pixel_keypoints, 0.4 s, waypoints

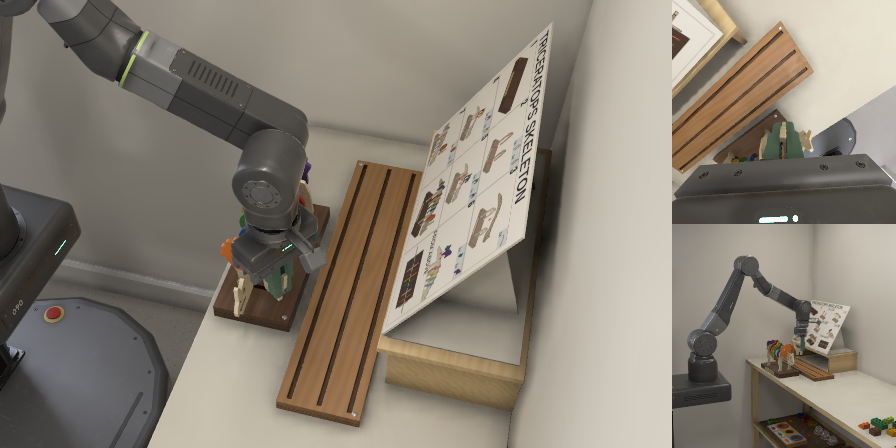R -79 86 1121, 0 65 76, -74 51 -44, 6. Camera 1072, 0 -65 -76

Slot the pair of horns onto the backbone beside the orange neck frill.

R410458489420537490414554489
